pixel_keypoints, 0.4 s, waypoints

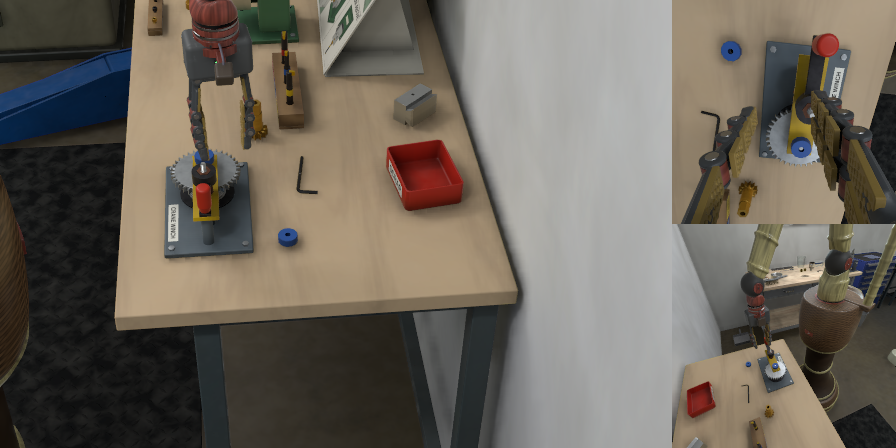R -165 -127 1654, -1 75 66, -97 16 -19, 51. Camera 1181, 1 -75 -66

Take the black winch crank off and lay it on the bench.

R359265506388365503340368507
